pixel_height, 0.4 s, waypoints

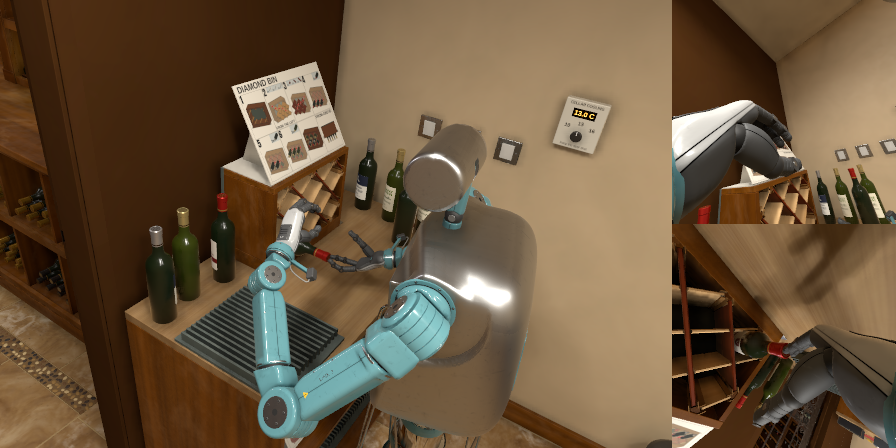R 105 897 1328, -89 -42 19, -43 90 2, 96, tips 15 -11 123, 19 99 126, 4 105 125. L 13 659 1086, 54 27 80, 21 87 -44, 29, tips 15 -25 125, 21 -69 126, 4 -69 125. Base. Camera 1053, 5 52 85, 100 -10 0

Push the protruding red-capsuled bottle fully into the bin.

R328240157500500500500t500500500i503507498m500500500 L314219394500500500501t500500500i500500500m500500500
